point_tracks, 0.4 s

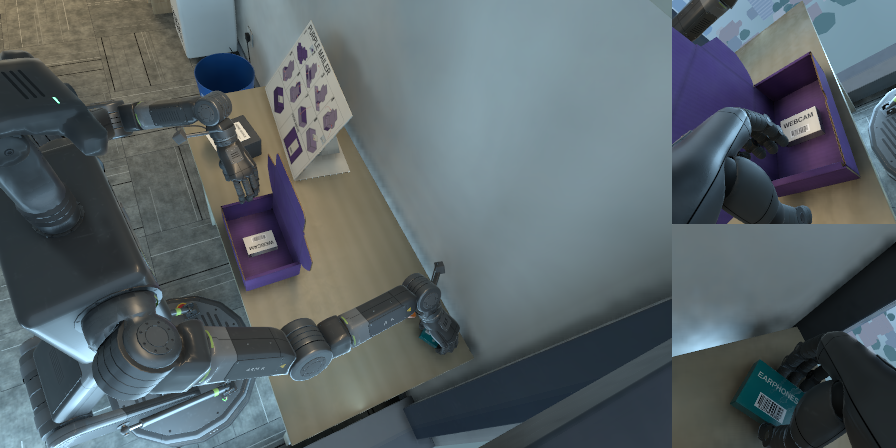R 266 295 1116, -14 50 86, 86 49 -14, 48, tips 16 12 124, 21 75 125, 4 75 125, -12 74 122, -28 71 109. L -271 -97 1118, -14 50 86, -60 -73 33, 67, tips 15 -6 124, 21 -88 125, 4 -88 126, -12 -89 122, -27 -89 109. Base. Camera 1862, 14 -50 -86
0: (450.3, 318.9, 1.014)
1: (422.2, 325.6, 1.121)
2: (444.6, 338.7, 1.112)
3: (0.016, 0.012, 0.124)
4: (0.021, 0.075, 0.125)
5: (0.004, 0.075, 0.125)
6: (-0.012, 0.074, 0.122)
7: (-0.028, 0.071, 0.109)
10: (231.6, 159.3, 1.015)
11: (226.6, 176.0, 1.132)
12: (243.2, 198.6, 1.104)
13: (0.015, -0.006, 0.124)
14: (0.021, -0.088, 0.125)
15: (0.004, -0.088, 0.126)
16: (-0.012, -0.089, 0.122)
17: (-0.027, -0.089, 0.109)
base: (0.000, 0.000, 0.000)

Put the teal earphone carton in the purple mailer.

0: (454.6, 315.6, 0.991)
1: (427.9, 324.4, 1.098)
2: (445.9, 334.7, 1.090)
3: (0.015, 0.022, 0.123)
4: (0.021, 0.070, 0.124)
5: (0.004, 0.071, 0.125)
6: (-0.012, 0.072, 0.122)
7: (-0.027, 0.071, 0.109)
10: (231.6, 159.2, 1.015)
11: (226.7, 176.0, 1.132)
12: (243.3, 198.6, 1.104)
13: (0.015, -0.005, 0.124)
15: (0.004, -0.087, 0.126)
17: (-0.027, -0.090, 0.109)
